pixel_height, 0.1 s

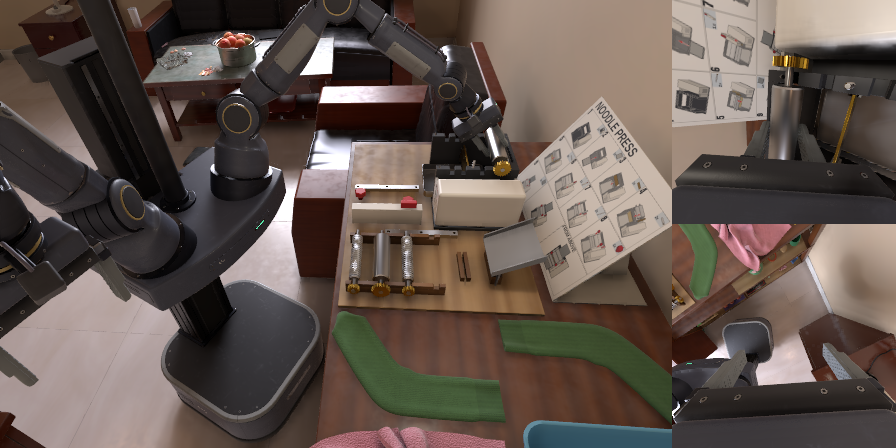R -315 391 256, 0 100 0, -52 0 -86, 110. L 373 635 923, 60 80 -7, -79 60 8, 39. Base. Camera 786, -4 69 72, 100 6 0

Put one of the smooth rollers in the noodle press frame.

R074328394500500500500 L494146148500500500488 B500500500
